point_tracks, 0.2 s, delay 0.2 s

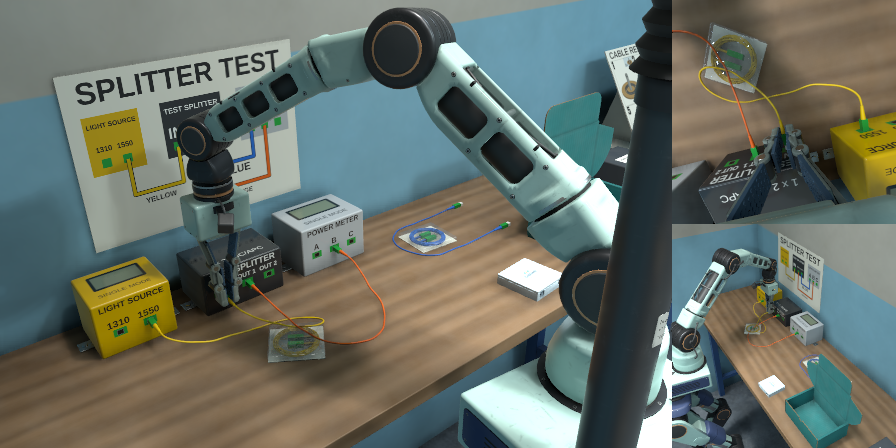R -187 116 1045, 3 90 44, -80 29 -53, 8. Base. Camera 617, -4 -89 -45
0: (217.5, 228.0, 0.992)
1: (233.0, 287.8, 1.052)
2: (218.4, 293.4, 1.038)
base: (0.000, 0.000, 0.000)

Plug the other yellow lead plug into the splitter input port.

0: (215.4, 226.2, 0.998)
1: (228.4, 286.2, 1.057)
2: (218.0, 290.1, 1.046)
